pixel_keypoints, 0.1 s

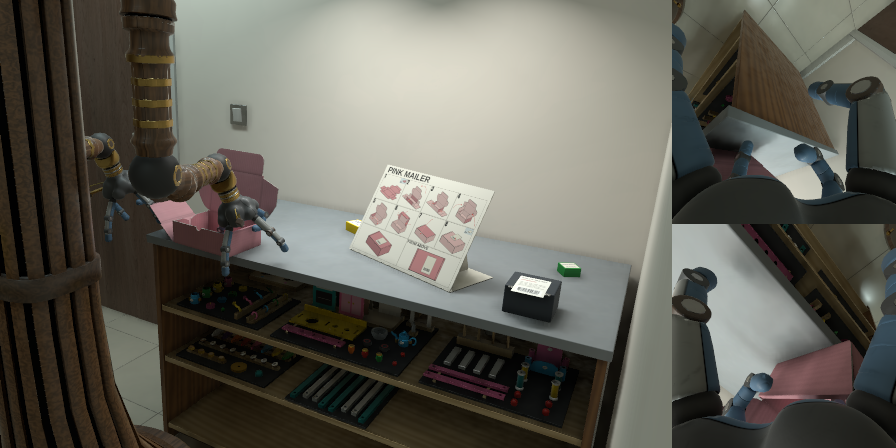R -250 72 1793, 32 83 46, -82 0 57, 195, tips 0 -117 175, 140 0 160, -2 143 159, -34 0 124. L -687 -24 2019, 24 80 55, -89 -5 46, 134, tips 0 59 179, 141 0 160, 0 -95 182, -33 0 132. Base. Camera 1447, 4 -96 -29

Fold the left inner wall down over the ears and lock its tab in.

R400492504444535498394544500t500500500i500500500m508490507r500500500 L286443503291489500319484499t500501500m500509503r500500500 B500500500
